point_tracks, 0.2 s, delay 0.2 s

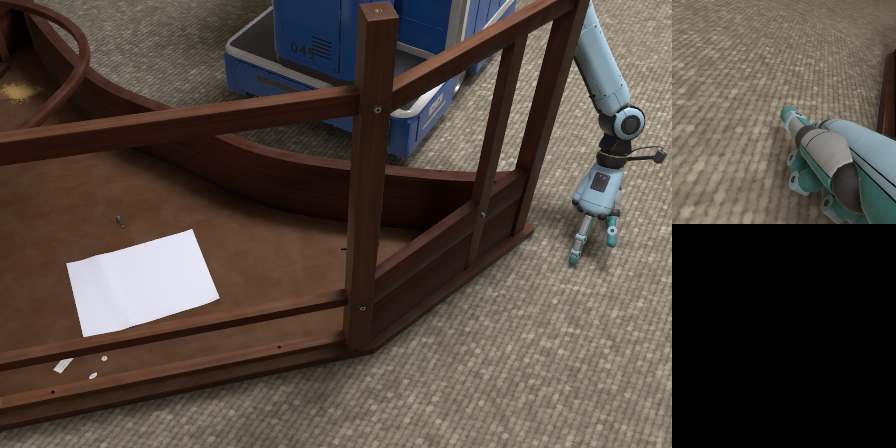R 626 13 1758, 31 64 70, -63 69 -35, 0, tips 66 124 88, 24 50 75, 5 183 120, -12 45 70, -28 44 65. Camera 1287, 2 -69 -72
0: (603.0, 194.0, 1.673)
1: (608.7, 225.7, 1.761)
2: (604.3, 231.8, 1.754)
3: (0.066, 0.124, 0.088)
4: (0.024, 0.050, 0.075)
5: (0.005, 0.183, 0.120)
6: (-0.012, 0.045, 0.070)
7: (-0.028, 0.044, 0.065)

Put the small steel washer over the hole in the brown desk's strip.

0: (599.6, 190.9, 1.655)
1: (603.8, 224.3, 1.742)
2: (599.9, 230.4, 1.734)
5: (0.005, 0.183, 0.121)
6: (-0.012, 0.044, 0.070)
7: (-0.028, 0.043, 0.065)
